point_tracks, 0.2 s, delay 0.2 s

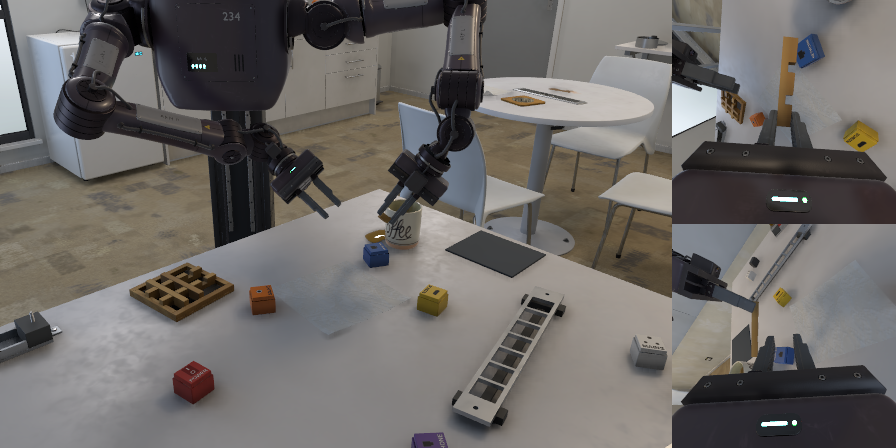R -14 -35 1247, 70 68 -21, -71 70 -12, 26. L 106 -21 1195, -57 73 37, 78 62 -1, 19. Base. Camera 640, 1 -91 -42
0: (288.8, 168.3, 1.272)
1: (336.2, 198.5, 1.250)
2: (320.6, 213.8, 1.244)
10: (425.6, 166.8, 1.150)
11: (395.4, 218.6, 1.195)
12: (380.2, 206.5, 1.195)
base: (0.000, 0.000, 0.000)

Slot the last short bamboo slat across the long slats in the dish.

0: (306.7, 171.8, 1.279)
1: (354.8, 199.3, 1.249)
2: (340.0, 215.4, 1.245)
10: (410.3, 171.2, 1.153)
11: (371.3, 217.8, 1.186)
12: (364.0, 211.0, 1.185)
